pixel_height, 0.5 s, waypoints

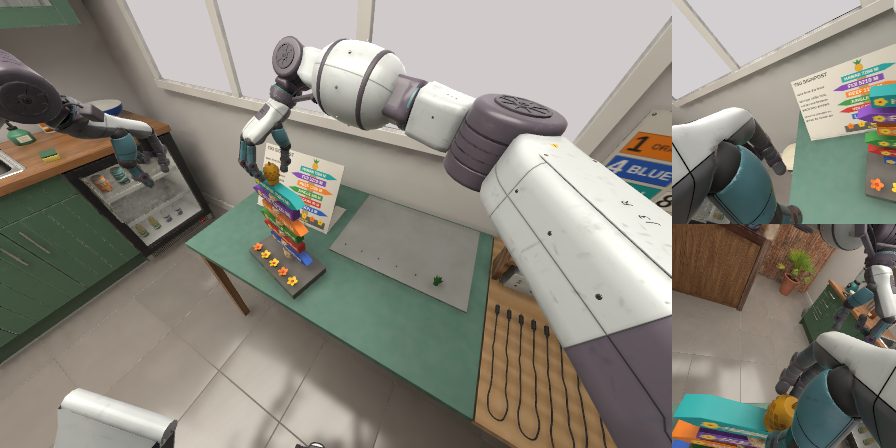R -176 334 535, 1 100 -1, -86 1 -50, 47, tips 21 25 154, 34 91 155, 9 92 155. L -456 314 489, 0 100 0, -4 0 -100, 26, tips 22 -26 153, 22 -90 155, 9 -55 93. Base. Head 12 46. Camera 752, 0 71 70, 100 0 0

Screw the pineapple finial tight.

R271169418500503500489t500506500i500495500m500494500 L155172438500500500499t500500500i500500500m500500500 B500500500 E500500
